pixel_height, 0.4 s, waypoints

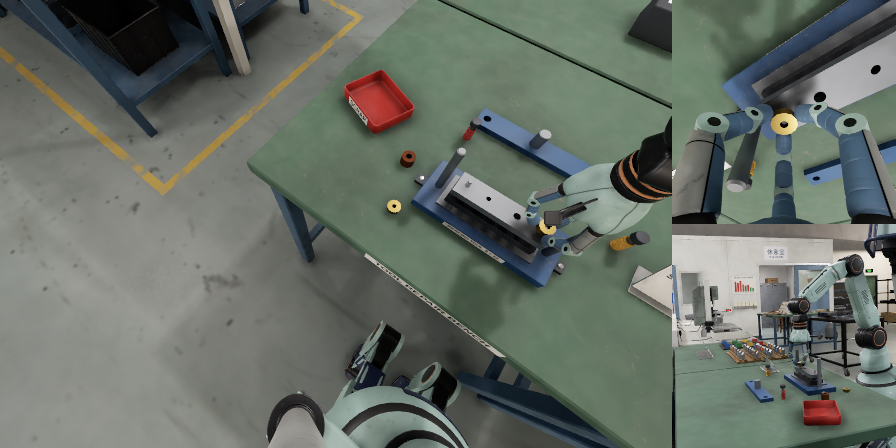R 357 448 169, 0 100 0, 15 0 99, 26, tips 0 -21 146, 18 11 146, -18 10 146. Base. Camera 534, 0 93 36, 100 0 0

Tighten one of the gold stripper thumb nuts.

R552225086500500500507t500497500i503502500m498501500 B500500500
